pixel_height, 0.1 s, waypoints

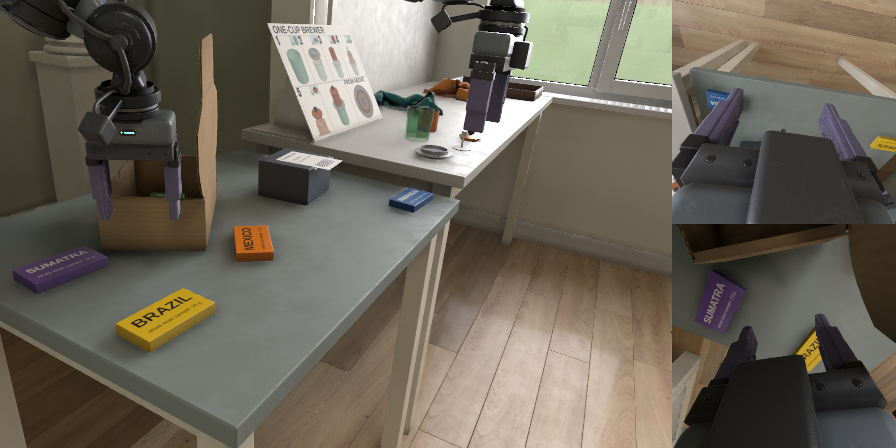R -233 251 594, -2 100 8, 98 0 18, 73. L 237 135 764, 0 100 0, -50 0 -87, 94. Base. Camera 357, 3 39 92, 100 -8 0

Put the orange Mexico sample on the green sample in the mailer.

R161233100499500500503 L483117222500500500500 B500500500
